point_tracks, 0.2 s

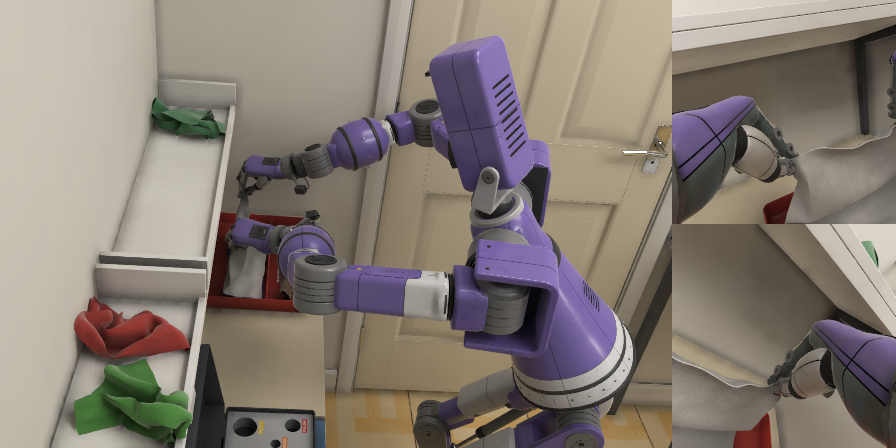R -231 -80 1988, -49 59 65, -84 -51 -17, 0, tips 16 43 125, 25 51 126, 5 45 125, -10 43 55. L -227 43 1832, -43 34 84, 86 45 25, 0, tips 15 -39 125, 25 -47 125, 3 -45 125, -10 -43 56. Base. Camera 1305, 9 -80 -59
0: (263.7, 160.6, 1.911)
1: (246.7, 193.2, 1.990)
2: (239.8, 189.1, 1.986)
3: (0.016, 0.043, 0.125)
4: (0.025, 0.051, 0.126)
5: (0.005, 0.045, 0.125)
6: (-0.010, 0.043, 0.055)
10: (254.9, 223.7, 1.731)
11: (241.0, 243.3, 1.834)
12: (233.3, 239.5, 1.829)
13: (0.015, -0.039, 0.125)
14: (0.025, -0.047, 0.125)
15: (0.003, -0.045, 0.125)
16: (-0.010, -0.043, 0.056)
base: (0.000, 0.000, 0.000)

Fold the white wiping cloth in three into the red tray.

0: (265.4, 162.2, 1.914)
1: (249.6, 195.3, 1.993)
2: (242.7, 191.4, 1.990)
3: (0.017, 0.063, 0.117)
4: (0.021, 0.040, 0.122)
5: (0.005, 0.038, 0.120)
6: (-0.010, 0.042, 0.056)
10: (257.3, 225.0, 1.736)
11: (244.1, 245.3, 1.838)
12: (236.4, 241.6, 1.834)
13: (0.017, -0.059, 0.117)
14: (0.021, -0.040, 0.121)
15: (0.005, -0.039, 0.121)
16: (-0.010, -0.042, 0.056)
